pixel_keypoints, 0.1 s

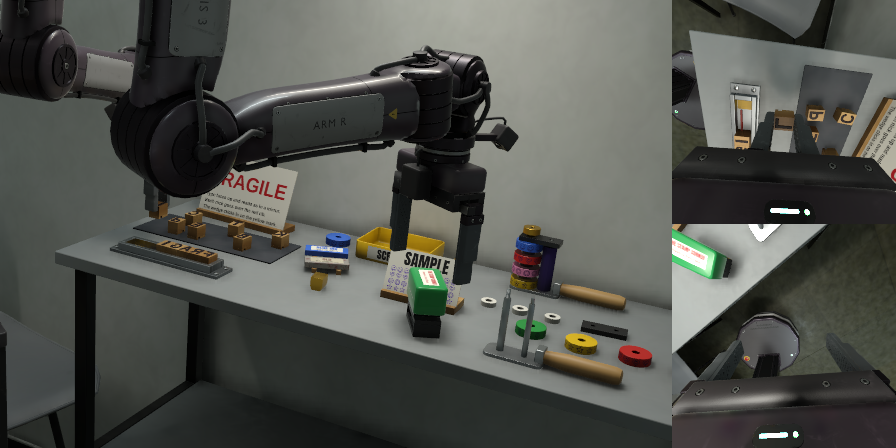R 111 39 1096, -9 95 30, 55 30 -78, 110. L -302 -38 1558, -9 95 31, 41 -25 88, 25. Base. Camera 1329, 9 -95 -30

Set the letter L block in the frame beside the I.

R604401500559522500627575500 L322376468323480462316483476 B500500500
